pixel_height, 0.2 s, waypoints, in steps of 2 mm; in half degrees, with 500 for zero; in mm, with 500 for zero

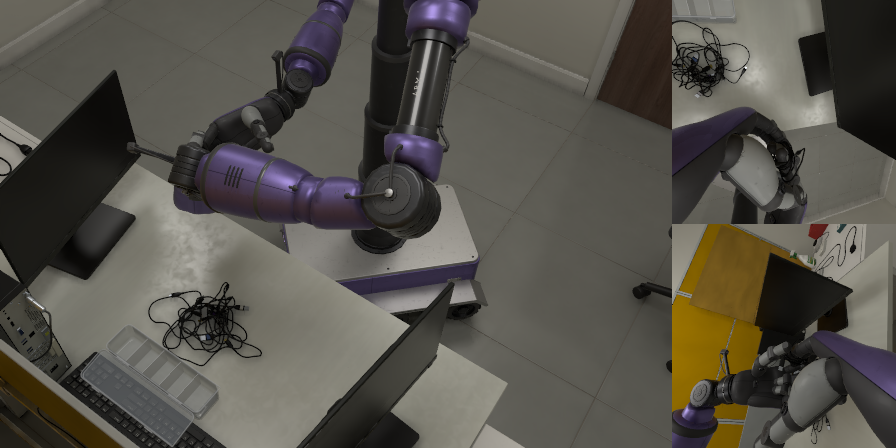R -237 1244 1209, 0 -21 -98, -94 34 -7, 168, tips 26 -19 216, 42 187 217, 11 184 220, -17 71 115, -37 68 105. L -321 1284 1240, -1 28 96, 12 -95 28, 89, tips 26 -24 218, 42 -140 220, 11 -140 219, -17 -70 116, -37 -68 105. Camera 2286, 1 78 63, 100 -2 0

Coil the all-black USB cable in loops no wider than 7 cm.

Rt500500500i501505497m500501500r500499500l500500499 L198158501500500500499t500498500i500502500m500502500r500500500l501500500
